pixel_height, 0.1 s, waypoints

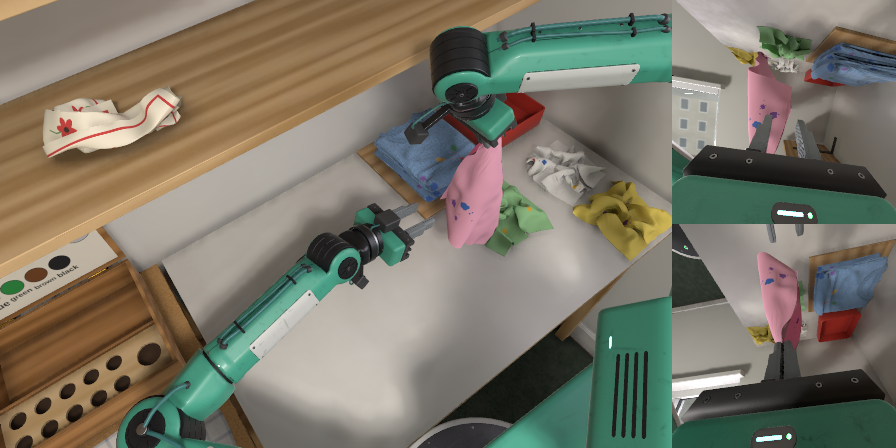R 211 557 558, 38 89 26, -57 0 82, 3. L 113 727 528, 78 26 57, -59 0 81, 35. Base. Camera 938, -5 81 58, 100 7 0

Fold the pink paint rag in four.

R485137381500499500498 L415202211501522499497 B500500500
